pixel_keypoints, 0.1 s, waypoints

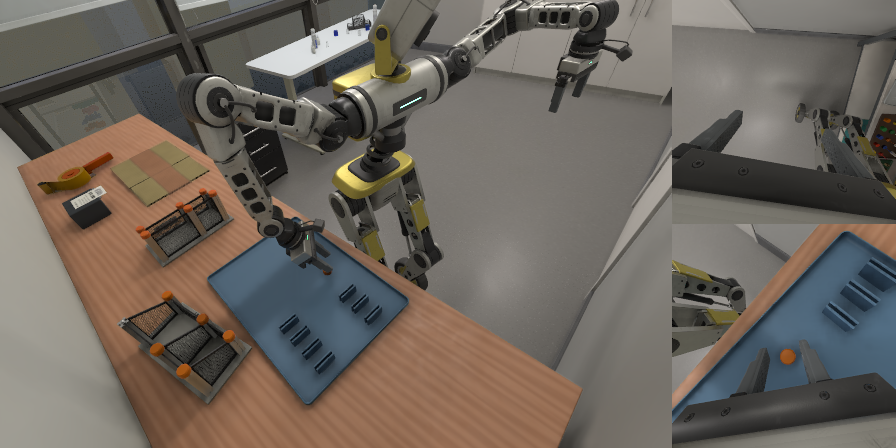R -27 100 872, 61 51 61, 14 69 -71, 42. L 659 -356 917, 14 70 70, -80 49 -34, 110. Base. Camera 1551, -13 -70 -70

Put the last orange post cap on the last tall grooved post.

R460521500488541500491567500 L744247500
